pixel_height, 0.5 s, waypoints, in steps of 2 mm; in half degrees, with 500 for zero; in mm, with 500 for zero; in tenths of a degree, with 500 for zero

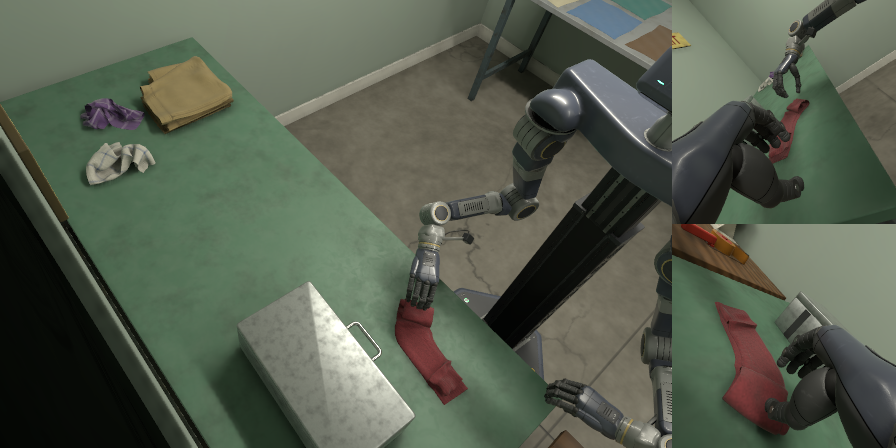R 354 1170 617, -8 90 -42, -16 -43 -89, 40, tips 15 20 124, 21 74 125, 4 74 125, -13 75 121, -28 76 109. L 647 1118 343, -34 88 33, 63 47 -62, 45, tips 15 -17 124, 21 -77 125, 4 -77 125, -13 -77 121, -28 -79 109. Base. Camera 2041, 8 80 59, 100 -10 0

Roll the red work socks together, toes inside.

R423295428467506506494t500503500i500497500m500498500r500499500l500499500 L560398461500500500499t500500500i500500500m500500500r500500500l500500500 B500500500
